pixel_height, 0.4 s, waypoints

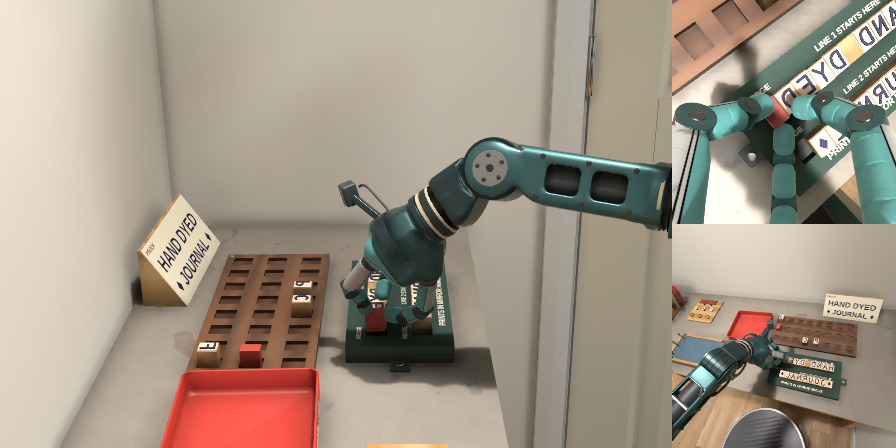R 38 537 1075, -25 85 47, 92 6 39, 18, tips 0 -18 152, 14 8 151, -15 9 151. Camera 601, -1 37 93, 100 3 0

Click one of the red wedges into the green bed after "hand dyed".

R381309052501501504497t500502499i500500500m502498498
